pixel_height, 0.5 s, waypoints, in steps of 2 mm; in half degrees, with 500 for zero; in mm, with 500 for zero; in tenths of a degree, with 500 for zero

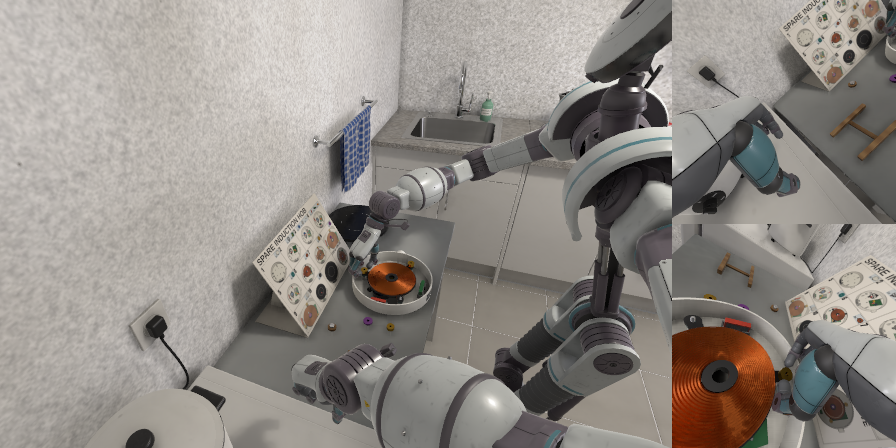R 62 876 990, -1 100 2, -76 1 -65, 14, tips 24 34 133, 26 83 136, 9 54 92. L -66 747 433, -1 100 0, 77 0 -63, 50, tips 21 -10 153, 21 -106 155, 8 -54 93. Base. Camera 1702, -2 56 83, 100 4 0

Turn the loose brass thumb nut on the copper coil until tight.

R362271413500403497499t500500500i500500500m500500500 L318400477500500500499t500500500i500500500m500500499 B500500500
